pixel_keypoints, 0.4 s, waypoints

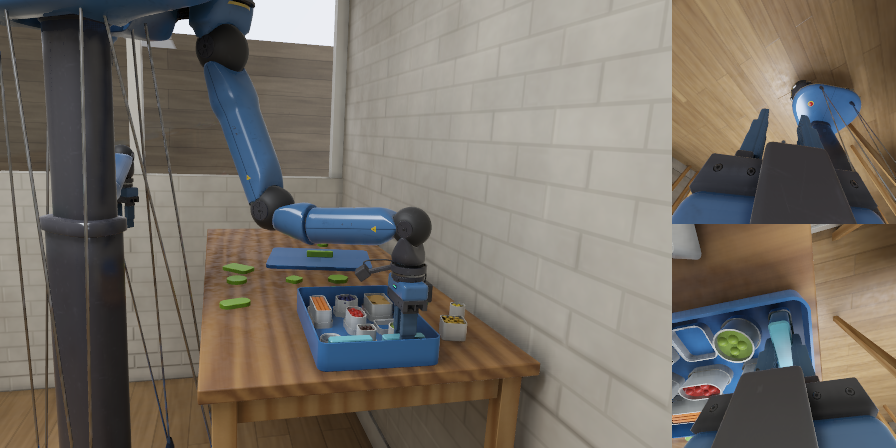R 133 225 973, -4 98 18, 20 18 -96, 23. L -710 -3 1665, -4 98 18, 90 11 -43, 42. Base. Camera 434, 4 -98 -18

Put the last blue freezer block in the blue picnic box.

R570577499562657506571674492 L287444500 B500500500
